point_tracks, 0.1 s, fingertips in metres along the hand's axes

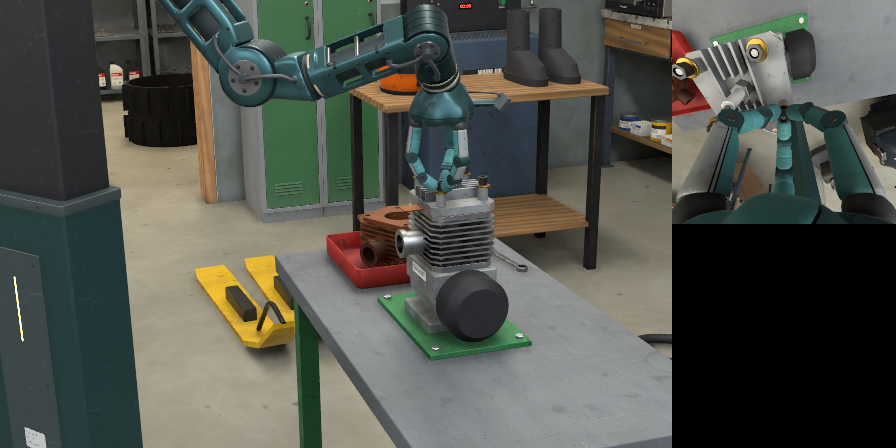R 162 -65 1559, 2 96 30, -44 27 -85, 9, tips 0 -13 151, 10 6 151, -12 7 152. Base. Camera 664, -3 -95 -30
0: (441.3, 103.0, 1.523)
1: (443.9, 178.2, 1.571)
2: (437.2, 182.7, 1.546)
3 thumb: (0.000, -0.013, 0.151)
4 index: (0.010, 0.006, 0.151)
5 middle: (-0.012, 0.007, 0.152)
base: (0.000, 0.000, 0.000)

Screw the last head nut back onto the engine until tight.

0: (440.9, 103.1, 1.524)
1: (445.2, 179.4, 1.565)
2: (435.6, 181.7, 1.553)
3 thumb: (0.000, -0.008, 0.149)
4 index: (0.002, 0.001, 0.147)
5 middle: (-0.002, 0.001, 0.146)
